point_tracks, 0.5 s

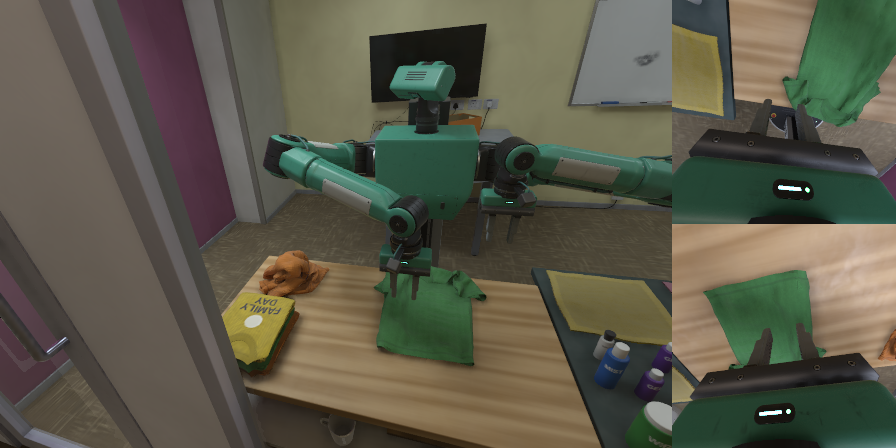R 164 165 759, 7 87 49, -96 -7 27, 36. L 411 32 792, 7 88 47, -96 -7 28, 36. Base. Camera 1458, -7 -88 -48
0: (404.7, 250.2, 0.700)
1: (415.0, 293.0, 0.751)
2: (391.4, 290.0, 0.766)
10: (507.6, 191.7, 0.735)
11: (486.4, 235.0, 0.799)
12: (511.0, 236.9, 0.784)
base: (0.000, 0.000, 0.000)

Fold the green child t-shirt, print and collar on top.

0: (413.3, 275.8, 0.684)
1: (424.2, 318.0, 0.734)
2: (398.6, 314.2, 0.751)
10: (507.6, 191.7, 0.735)
11: (486.5, 234.9, 0.799)
12: (511.0, 236.8, 0.784)
